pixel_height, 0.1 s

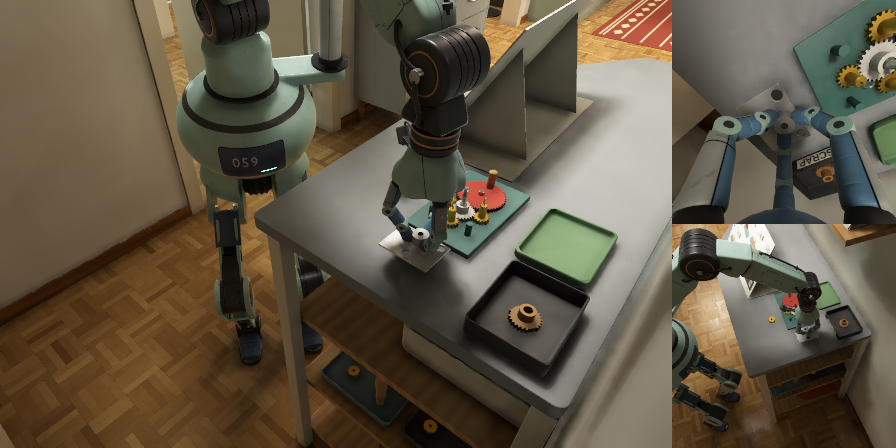R 116 458 508, 0 100 1, 97 0 -25, 18, tips 0 -17 147, 16 9 146, -14 9 146. Base. Camera 510, -1 65 76, 100 1 0

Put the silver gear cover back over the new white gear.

R424211090500500500485t500513494i484490491m516490491 B500500500
